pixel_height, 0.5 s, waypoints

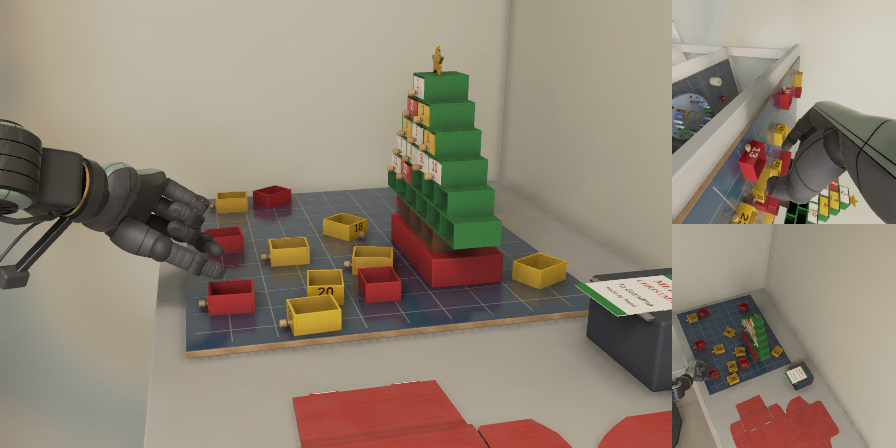R -152 289 767, 81 57 13, -15 0 99, 29, tips 19 22 149, 20 90 150, 8 52 89, -13 48 80. Base. Camera 363, 0 31 95, 100 1 0

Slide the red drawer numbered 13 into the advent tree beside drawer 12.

R209289032499503502501t500500500i500500500m500500499r500500499
